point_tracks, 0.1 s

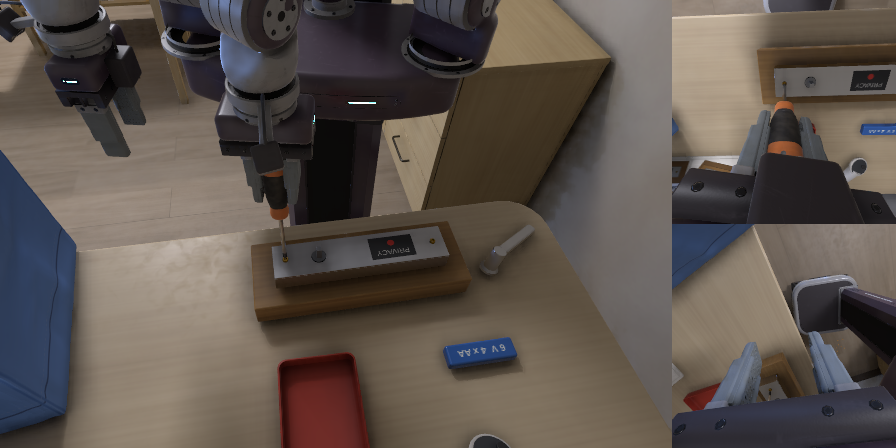R -277 -122 562, -2 61 79, 5 -79 61, 52. L -73 -43 523, -2 62 79, 100 5 -1, 30. Base. Camera 621, 2 -62 -79
0: (82.7, 44.3, 0.467)
1: (113.4, 149.1, 0.540)
2: (132.9, 112.7, 0.584)
10: (264.5, 106.2, 0.429)
11: (295.7, 188.9, 0.523)
12: (254.7, 186.9, 0.523)
base: (0.000, 0.000, 0.000)

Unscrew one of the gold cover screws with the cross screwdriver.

0: (82.7, 44.2, 0.467)
1: (113.4, 149.0, 0.540)
2: (132.9, 112.7, 0.584)
10: (264.7, 108.9, 0.431)
11: (291.8, 190.5, 0.525)
12: (258.7, 188.9, 0.526)
